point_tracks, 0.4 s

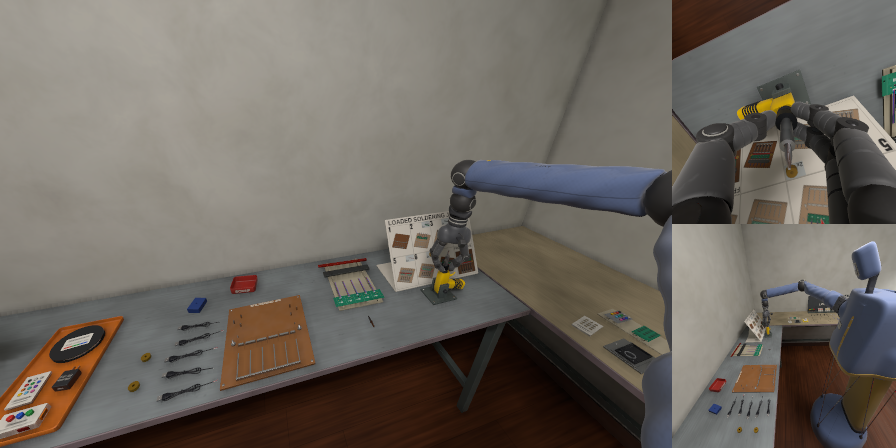R 422 157 941, 0 89 45, -99 -7 13, 17, tips 0 -20 176, 15 18 178, -15 20 178. Base. Head -16 27. Camera 1522, 0 -89 -46
0: (452.2, 237.0, 0.886)
1: (450.3, 264.6, 0.938)
2: (440.2, 263.7, 0.943)
3: (0.000, -0.020, 0.176)
4: (0.015, 0.018, 0.178)
5: (-0.015, 0.020, 0.178)
base: (0.000, 0.000, 0.000)
head: (-0.277, 0.469)

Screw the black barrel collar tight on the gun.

0: (452.2, 237.2, 0.884)
1: (447.9, 265.8, 0.931)
2: (442.6, 262.9, 0.947)
3: (0.000, -0.009, 0.171)
4: (0.015, 0.010, 0.175)
5: (-0.015, 0.007, 0.174)
